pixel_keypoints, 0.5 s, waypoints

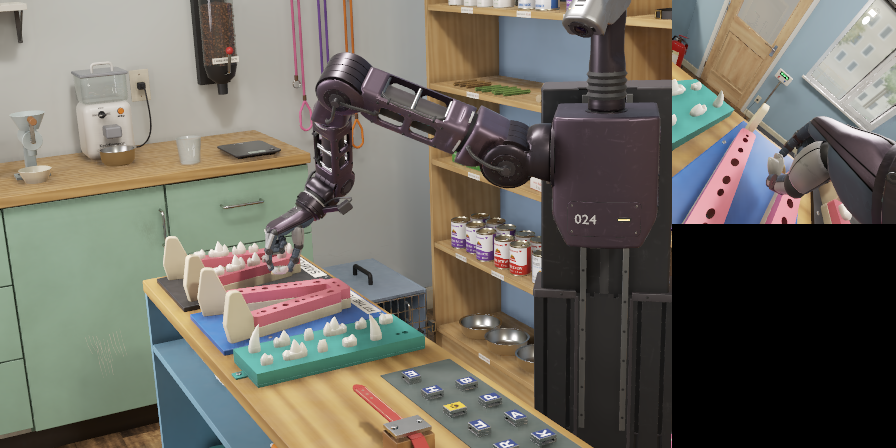R -106 80 1924, -13 99 11, -90 -7 -44, 15, tips 13 20 105, 13 59 105, 5 37 57, -8 34 52, -18 33 47. Base. Camera 712, -5 -96 -27

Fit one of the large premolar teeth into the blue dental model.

R446475519456563494448562497t501505499i501495499m500500500r500500500l500500500 B500500500
